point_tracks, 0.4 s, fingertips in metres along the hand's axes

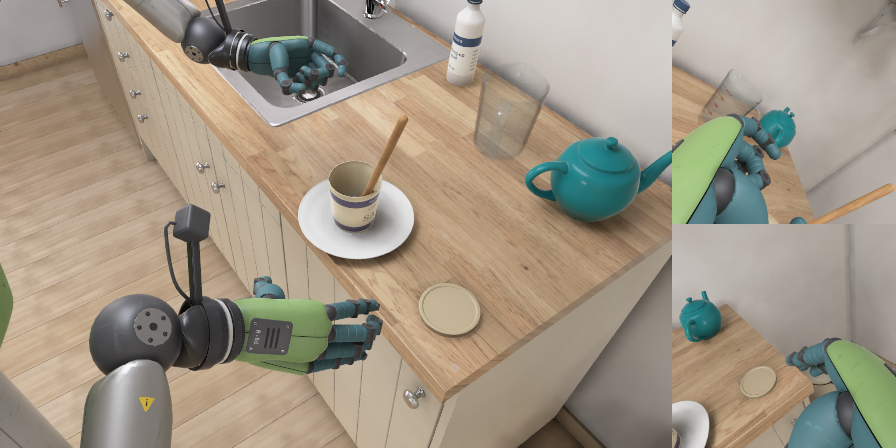R -20 83 630, 22 -11 97, 95 23 -19, 96, tips 15 -18 120, 21 108 123, 4 112 122, -13 113 118, -28 110 98. L -20 -219 855, 57 69 -44, -82 43 -38, 39, tips 15 -9 115, 15 -84 116, 6 -43 74, -10 -40 66, -22 -39 59. Camera 1630, 0 -67 -74
0: (284.6, 327.4, 0.514)
1: (269.9, 283.4, 0.641)
2: (366.9, 309.5, 0.619)
3 thumb: (0.015, -0.018, 0.120)
4 index: (0.021, 0.108, 0.123)
5 middle: (0.004, 0.112, 0.122)
6 ring: (-0.013, 0.113, 0.118)
7 little: (-0.028, 0.110, 0.098)
10: (280.8, 37.8, 0.907)
11: (306.0, 87.1, 0.843)
12: (337.9, 74.3, 0.866)
13 thumb: (0.015, -0.009, 0.115)
14 index: (0.015, -0.084, 0.116)
15 middle: (0.006, -0.043, 0.074)
16 ring: (-0.010, -0.040, 0.066)
17 little: (-0.022, -0.039, 0.059)

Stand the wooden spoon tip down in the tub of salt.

0: (284.6, 327.4, 0.514)
1: (270.1, 283.5, 0.641)
2: (366.8, 309.6, 0.619)
4 index: (0.021, 0.111, 0.121)
6 ring: (-0.013, 0.112, 0.118)
10: (280.5, 36.9, 0.908)
11: (305.5, 86.0, 0.844)
12: (337.4, 73.2, 0.867)
17 little: (-0.021, -0.039, 0.059)
